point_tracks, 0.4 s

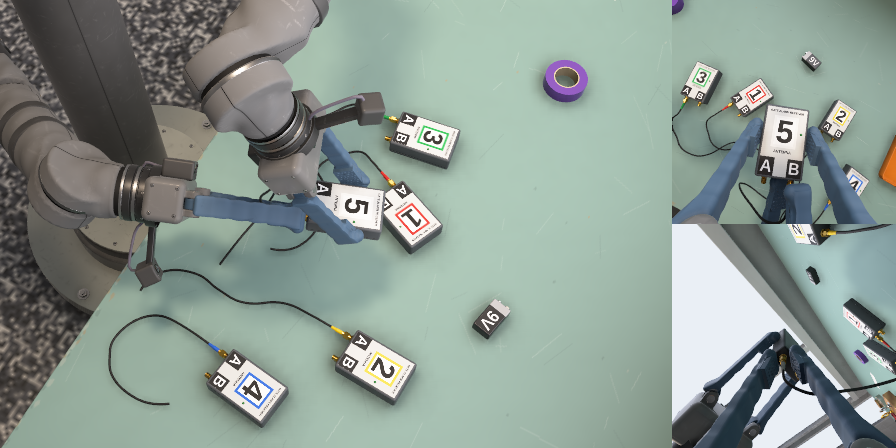R -48 -10 1021, 99 14 4, -2 -8 100, 15. L 14 -21 1018, 41 44 80, -12 89 -43, 53. Camera 1081, 1 -44 -90
0: (186.5, 199.7, 1.016)
1: (291.9, 215.7, 1.003)
2: (292.6, 213.5, 1.038)
10: (300.4, 151.1, 0.922)
11: (344.1, 234.0, 1.002)
12: (351.3, 176.4, 1.034)

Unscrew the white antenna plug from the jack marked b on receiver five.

0: (186.5, 199.7, 1.016)
1: (292.0, 215.3, 1.010)
2: (292.4, 214.1, 1.030)
10: (300.3, 151.0, 0.922)
11: (344.5, 230.0, 1.004)
12: (350.7, 180.0, 1.031)
